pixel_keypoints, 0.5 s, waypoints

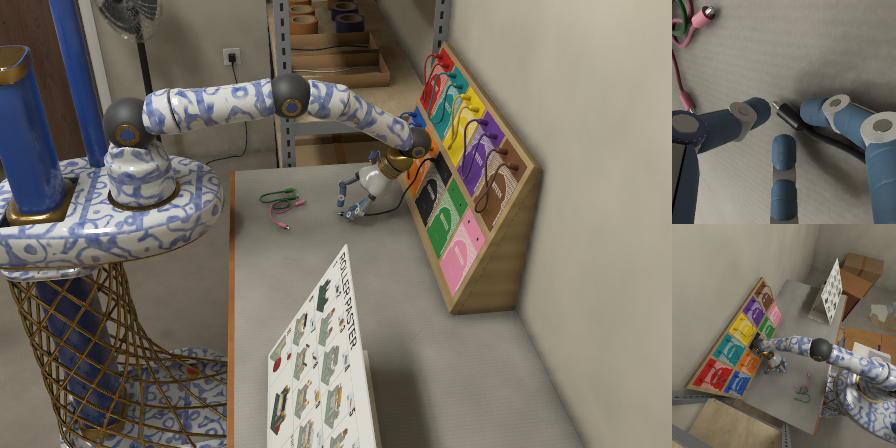R 29 -40 1699, -62 59 51, 72 70 6, 23, tips 0 -19 147, 17 12 147, -16 10 146. Base. Camera 963, -1 -82 -57

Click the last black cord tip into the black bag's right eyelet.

R542440490505467496515482498t500500500i499498500m500500500
